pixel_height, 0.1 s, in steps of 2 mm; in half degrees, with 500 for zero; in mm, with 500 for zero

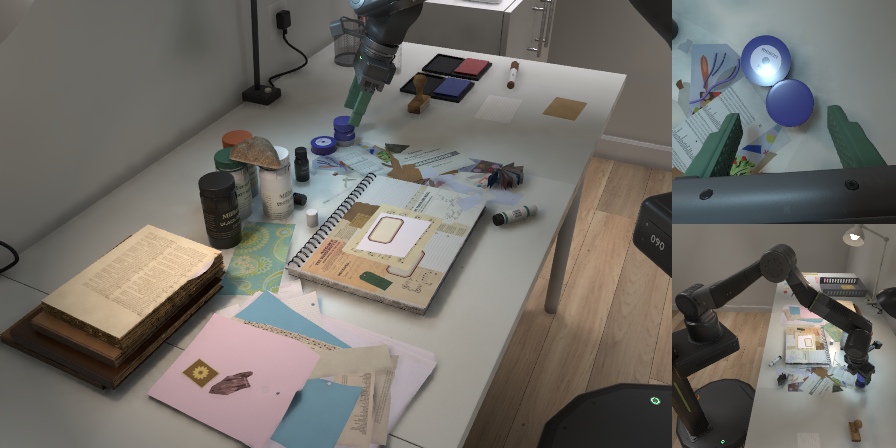R 14 572 1210, -37 93 -4, -9 0 100, 69. Camera 1385, -2 57 82, 100 3 0

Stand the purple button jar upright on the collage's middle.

R349117399500500500497
